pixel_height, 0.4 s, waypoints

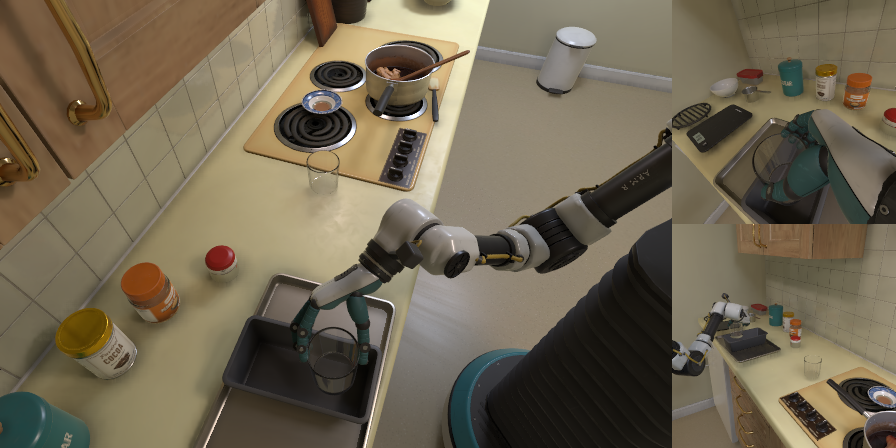R -4 594 228, -7 69 -72, -100 -6 4, 72, tips 16 2 125, 21 89 125, 4 88 125, -13 85 122, -27 87 109. Camera 752, 0 78 63, 100 0 0

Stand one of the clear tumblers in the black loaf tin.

R331366105500501501485t502517501i500489500m500493499r500500500l500500500
